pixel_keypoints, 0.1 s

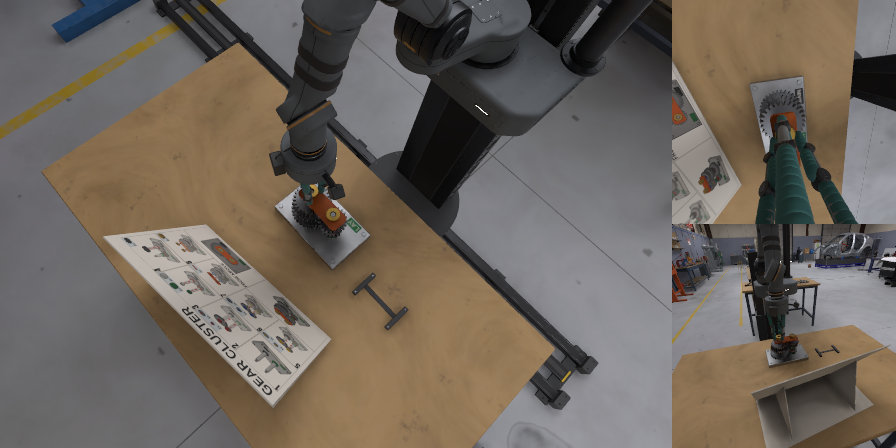R -55 -74 879, -4 32 95, 21 -92 32, 30. Base. Camera 953, 3 -33 -94

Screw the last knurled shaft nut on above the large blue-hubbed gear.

R473412500469460502481439497 B500500500
